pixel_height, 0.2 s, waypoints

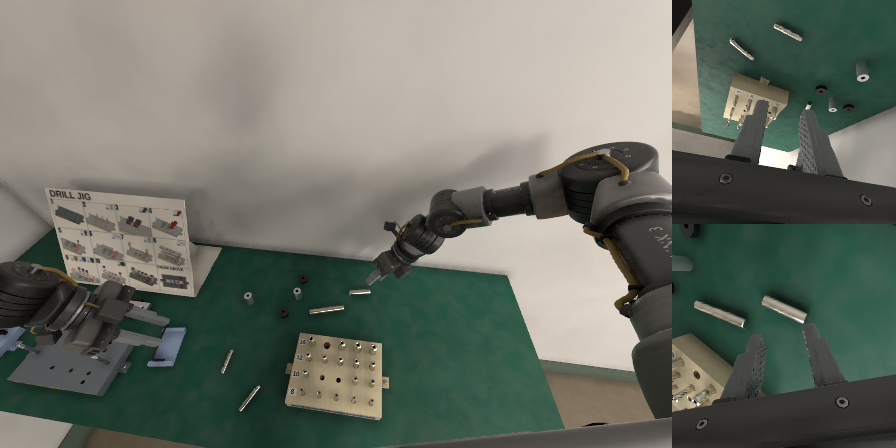R 112 637 387, -44 90 -1, 75 37 54, 36. L -353 515 193, 57 82 5, -8 0 100, 30. Base. Camera 727, 0 73 68, 100 0 0

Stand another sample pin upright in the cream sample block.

R379278083524458520500 L156330211 B500500500
